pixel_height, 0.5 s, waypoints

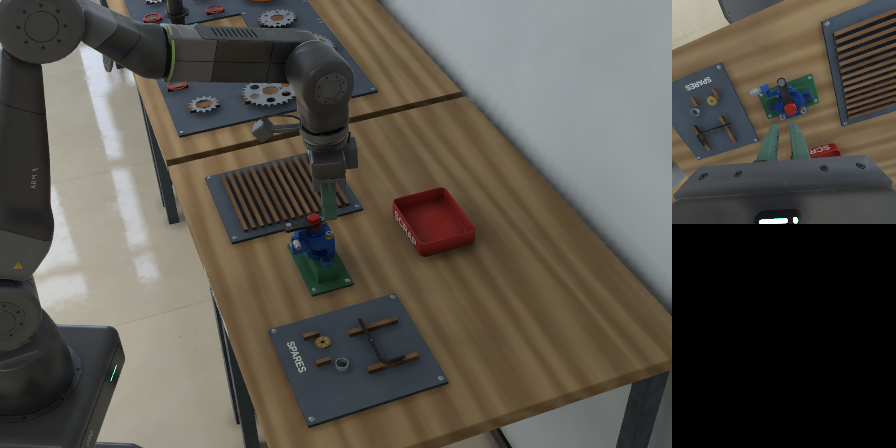R -48 818 1041, 0 100 0, -10 0 100, 16. Base. Camera 941, -3 63 77, 100 5 0

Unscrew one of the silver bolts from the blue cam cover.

R330224093499611500500 B500500500
